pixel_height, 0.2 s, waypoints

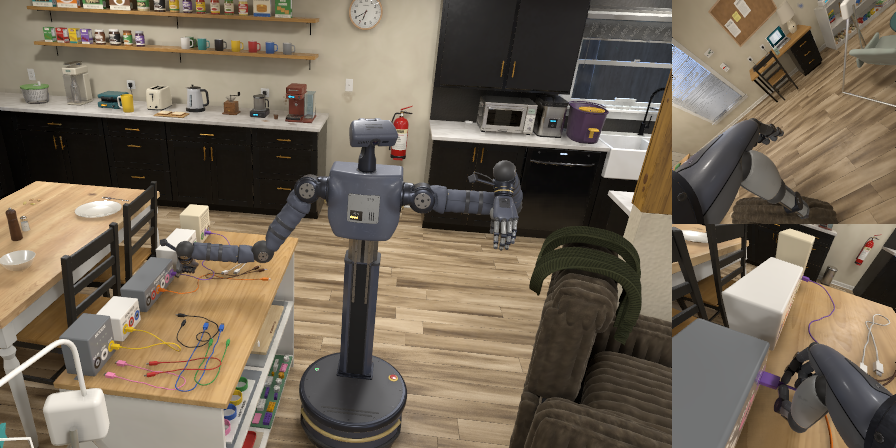R -639 1167 1946, -38 93 -1, 19 9 98, 0, tips 17 37 107, 19 54 108, 6 44 65, -10 42 57, -22 41 53. L 548 725 1515, 0 100 0, 12 0 99, 96, tips 15 12 123, 21 -106 124, 4 -106 125, -13 -107 122, -28 -104 102. Base. Camera 1198, 2 42 91, 100 -4 0

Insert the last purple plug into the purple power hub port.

R179275031500500500508t500493501i499510500m500499506r500499504l500498504 L494237472500500500500 B500500500
